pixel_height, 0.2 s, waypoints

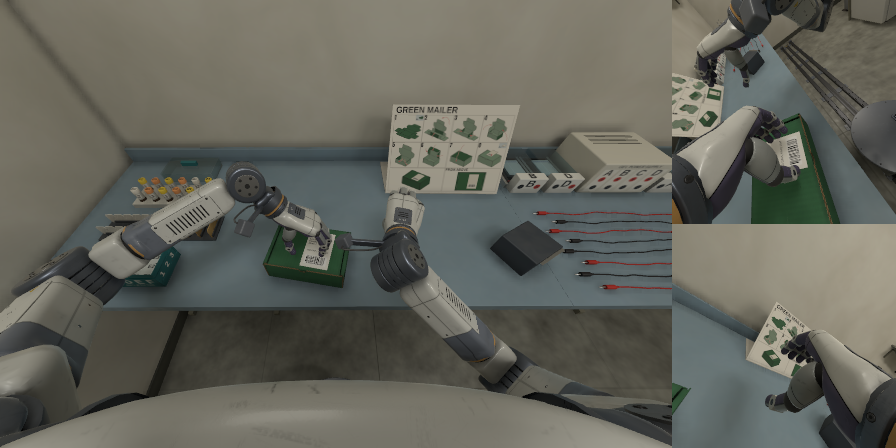R 141 447 380, 15 82 56, 21 -58 79, 70, tips 15 4 124, 21 89 126, 4 89 126, -13 90 121, -27 91 108. L -73 501 308, 0 99 -12, -100 0 0, 55, tips 14 -12 125, 21 -82 125, 4 -82 126, -13 -80 122, -27 -86 110. Base. Head 0 52. Camera 635, 0 79 62, 100 0 0

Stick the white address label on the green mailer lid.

R391214188500500500499t500500500i500500500m500500500r500500500l500501500 L289242159500500500524t501512500i500488500m500488500r500486499l500491497 B500500500 E499500
